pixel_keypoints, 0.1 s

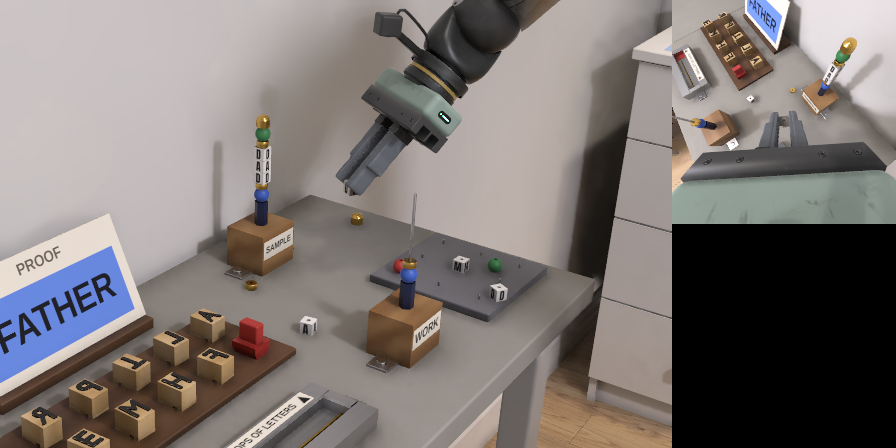R 20 -50 1206, -64 77 2, -45 -39 81, 14. Camera 572, 5 -91 -41

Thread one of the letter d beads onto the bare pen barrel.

R603271467547418460530405455
